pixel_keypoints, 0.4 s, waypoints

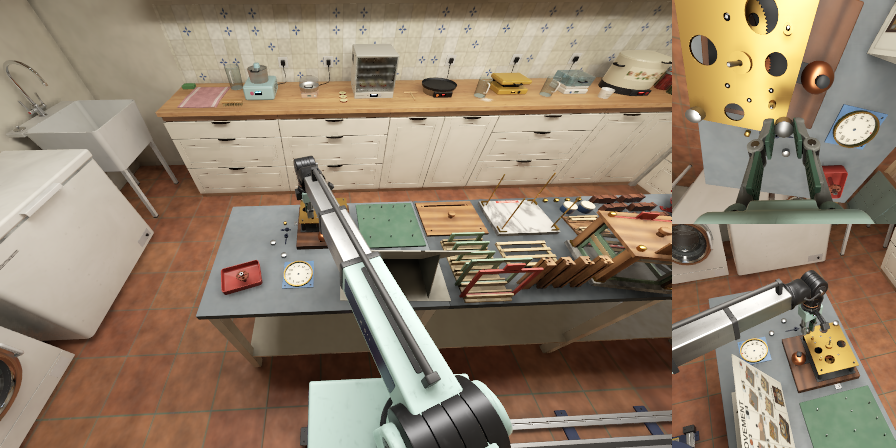R -112 -51 1062, -1 68 74, 31 70 -64, 24. Base. Head -2 48. Camera 900, 0 -67 -74

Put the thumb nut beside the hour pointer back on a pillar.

R501446510499478500502480520
